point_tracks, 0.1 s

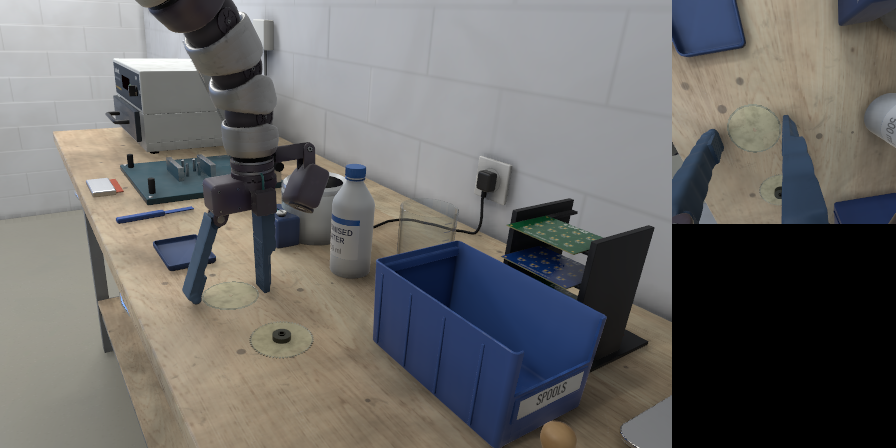R -124 95 844, 0 92 39, 85 -20 48, 100. Camera 416, 4 -93 -37
0: (254.3, 213.0, 0.797)
1: (223.2, 291.4, 0.815)
2: (291.4, 272.5, 0.873)

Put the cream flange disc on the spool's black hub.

0: (245.1, 215.7, 0.789)
1: (214.1, 294.9, 0.807)
2: (283.5, 275.6, 0.865)
